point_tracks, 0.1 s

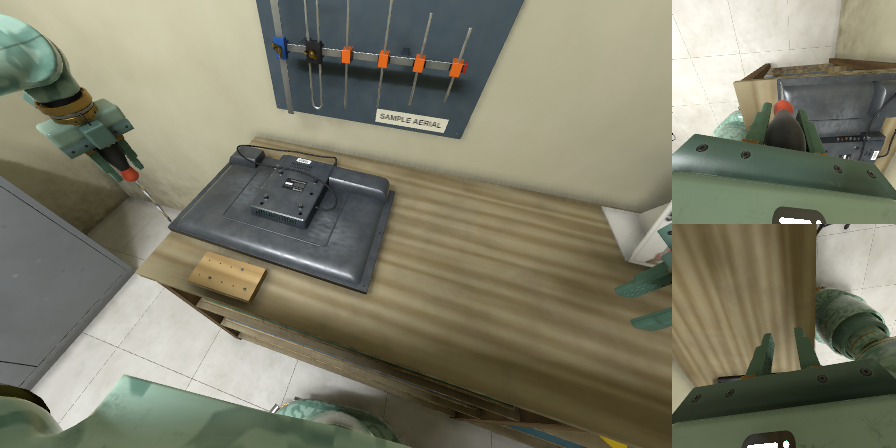R 370 99 298, -1 61 79, -20 78 -60, 30. L -438 -115 512, -1 58 82, 57 -66 48, 35. Base. Head 11 53. Camera 1265, 0 -60 -80
0: (784.4, 254.7, 0.203)
1: (629.4, 285.5, 0.313)
2: (651.8, 325.7, 0.283)
10: (76.4, 113.8, 0.415)
11: (137.5, 160.9, 0.526)
12: (111.7, 175.4, 0.499)
base: (0.000, 0.000, 0.000)
head: (0.200, 0.921)

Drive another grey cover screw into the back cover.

0: (784.6, 254.6, 0.203)
1: (629.5, 285.5, 0.313)
2: (651.9, 325.6, 0.283)
10: (76.8, 113.6, 0.414)
11: (127.1, 164.7, 0.518)
12: (121.5, 171.2, 0.506)
